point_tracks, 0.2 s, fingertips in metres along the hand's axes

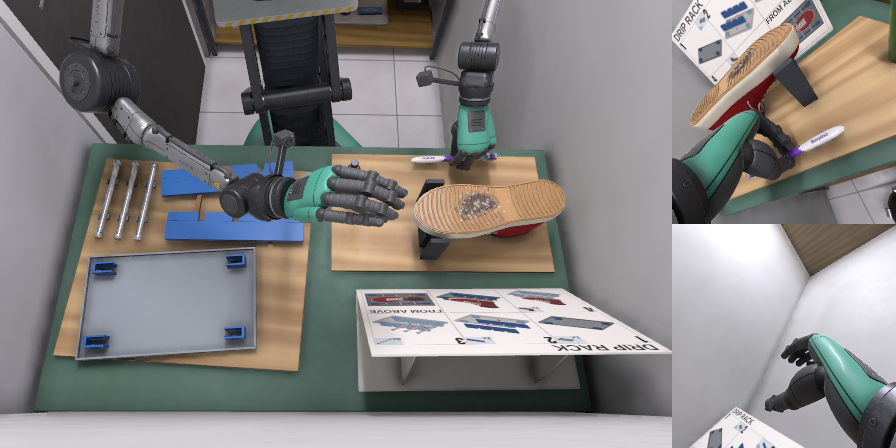R 68 -25 612, 95 32 5, 15 -29 -95, 68, tips 15 5 127, 21 87 126, 4 88 125, -12 89 122, -27 91 109. L 259 -141 990, -1 36 93, -11 -93 35, 6, tips 14 -32 125, 24 -52 126, 8 -53 125, -10 -41 56, -22 -41 51. Base. Camera 911, 3 -36 -93
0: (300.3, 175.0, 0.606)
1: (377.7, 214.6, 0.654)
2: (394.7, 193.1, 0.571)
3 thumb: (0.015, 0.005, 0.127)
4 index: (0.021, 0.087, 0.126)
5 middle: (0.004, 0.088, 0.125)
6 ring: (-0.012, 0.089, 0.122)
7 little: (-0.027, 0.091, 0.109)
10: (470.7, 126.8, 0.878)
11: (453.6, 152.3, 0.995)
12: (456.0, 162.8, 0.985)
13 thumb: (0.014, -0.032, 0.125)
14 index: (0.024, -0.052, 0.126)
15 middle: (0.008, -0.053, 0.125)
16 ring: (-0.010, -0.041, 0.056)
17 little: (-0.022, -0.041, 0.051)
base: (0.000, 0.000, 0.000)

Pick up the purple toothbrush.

0: (302.4, 173.2, 0.613)
1: (378.7, 215.1, 0.654)
2: (394.3, 193.3, 0.581)
3 thumb: (0.015, 0.006, 0.125)
4 index: (0.021, 0.077, 0.126)
5 middle: (0.004, 0.076, 0.125)
6 ring: (-0.012, 0.077, 0.122)
7 little: (-0.027, 0.079, 0.110)
10: (476.8, 118.0, 0.847)
11: (456.9, 147.9, 0.961)
12: (459.4, 156.1, 0.954)
13 thumb: (0.018, -0.058, 0.116)
14 index: (0.021, -0.042, 0.121)
15 middle: (0.006, -0.042, 0.120)
16 ring: (-0.011, -0.043, 0.056)
17 little: (-0.021, -0.041, 0.051)
